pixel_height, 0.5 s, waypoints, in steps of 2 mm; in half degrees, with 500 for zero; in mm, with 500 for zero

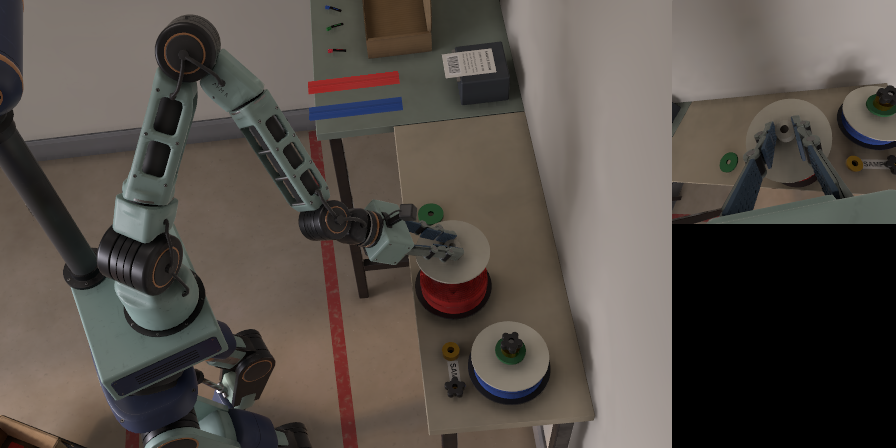R 45 1368 902, 73 65 21, 27 0 -96, 27. Camera 2346, -10 81 57, 99 12 0

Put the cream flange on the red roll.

R447246484500500500473
